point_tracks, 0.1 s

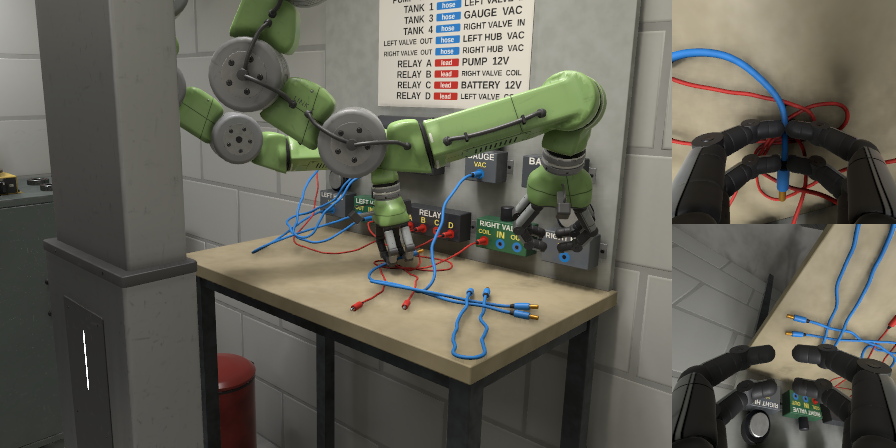R 348 34 1022, 8 80 59, -98 -5 21, 14, tips 19 -15 131, 18 15 131, -18 15 131, -18 -15 130. L 135 85 1391, 16 96 25, -22 -21 95, 0, tips 19 9 131, 18 -8 132, -18 -9 130, -18 10 130. Base. Camera 395, 0 -98 -21
0: (558.7, 181.4, 0.952)
1: (560.7, 244.4, 1.019)
2: (538.5, 243.3, 1.026)
3: (0.019, -0.015, 0.131)
4: (0.018, 0.015, 0.131)
5: (-0.018, 0.015, 0.131)
6: (-0.018, -0.015, 0.130)
10: (388.4, 209.3, 1.361)
11: (394.7, 260.3, 1.400)
12: (397.6, 262.8, 1.381)
13: (0.019, 0.009, 0.131)
14: (0.018, -0.008, 0.132)
15: (-0.018, -0.009, 0.130)
16: (-0.018, 0.010, 0.130)
base: (0.000, 0.000, 0.000)

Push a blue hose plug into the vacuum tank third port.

0: (558.7, 181.4, 0.951)
1: (560.7, 244.4, 1.018)
2: (538.5, 243.3, 1.026)
3: (0.019, -0.016, 0.131)
10: (388.6, 205.1, 1.358)
11: (394.9, 256.4, 1.397)
12: (397.8, 258.8, 1.378)
13: (0.019, 0.000, 0.125)
14: (0.018, 0.007, 0.123)
15: (-0.018, 0.001, 0.124)
16: (-0.018, 0.000, 0.124)
